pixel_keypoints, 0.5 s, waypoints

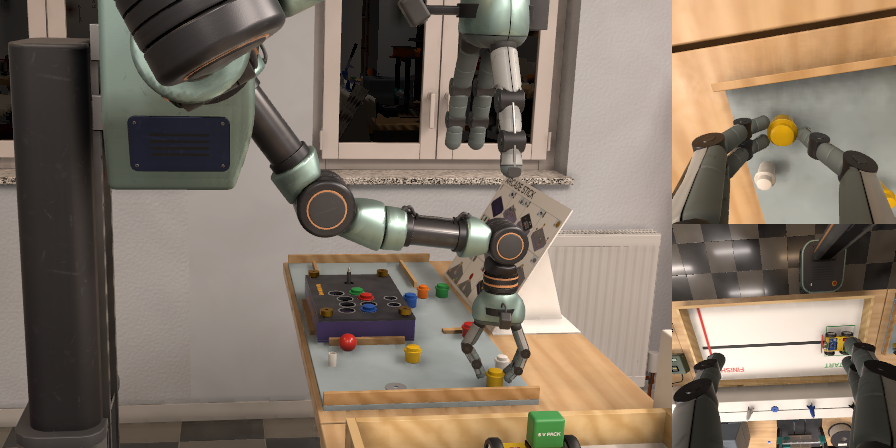R 134 -70 802, -3 97 23, -12 -23 97, 126, tips 0 -75 146, 12 74 147, -12 74 147. L 278 257 1582, -2 97 23, -100 -4 7, 30, tips 0 23 145, 12 -24 147, -12 -23 146. Base. Camera 649, 2 -97 -23

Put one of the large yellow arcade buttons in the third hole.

R657175501673402500627365500 L661619500647716500665717500t500492498i500507498m500506499 B500500500
